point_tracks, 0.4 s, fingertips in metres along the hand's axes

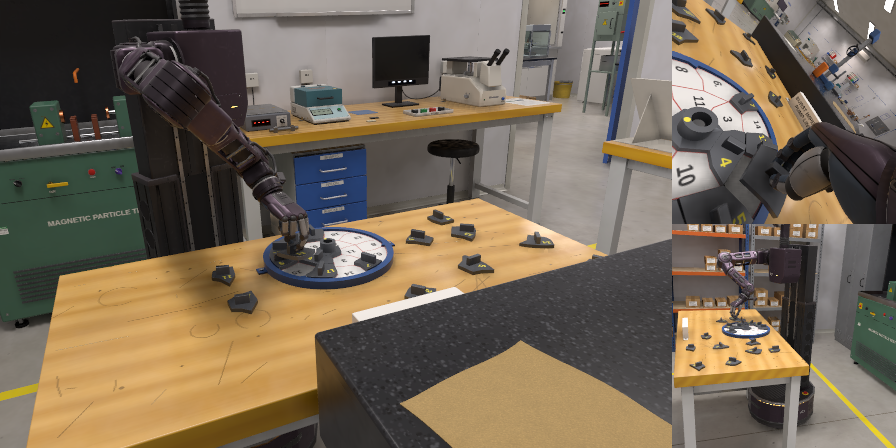R -86 45 1055, 6 97 23, 79 9 -60, 6, tips 13 30 104, 20 48 105, 5 48 105, -8 36 47, -18 35 43. Base. Camera 497, -3 -93 -36
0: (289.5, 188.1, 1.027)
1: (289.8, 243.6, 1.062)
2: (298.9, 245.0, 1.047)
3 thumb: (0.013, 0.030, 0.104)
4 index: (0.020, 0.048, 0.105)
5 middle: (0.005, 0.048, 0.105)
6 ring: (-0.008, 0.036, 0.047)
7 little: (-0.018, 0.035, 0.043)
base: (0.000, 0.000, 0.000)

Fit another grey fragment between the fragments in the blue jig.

0: (289.9, 190.2, 1.028)
1: (291.0, 245.7, 1.062)
2: (298.0, 246.8, 1.050)
3 thumb: (0.014, 0.041, 0.101)
4 index: (0.019, 0.042, 0.103)
5 middle: (0.005, 0.043, 0.103)
6 ring: (-0.008, 0.035, 0.048)
